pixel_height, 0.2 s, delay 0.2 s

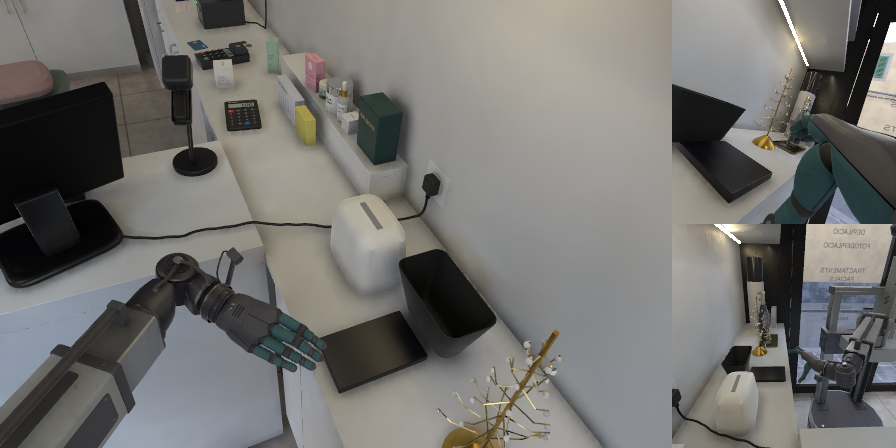R -35 661 411, 71 69 -13, 52 -64 -57, 93, tips 14 -24 115, 21 117 111, 4 118 115, -13 119 111, -29 114 88. Camera 727, 2 69 73, 100 -3 0

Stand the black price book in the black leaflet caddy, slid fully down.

R315342071517517525500t501500500i500500500m500499500r500500500
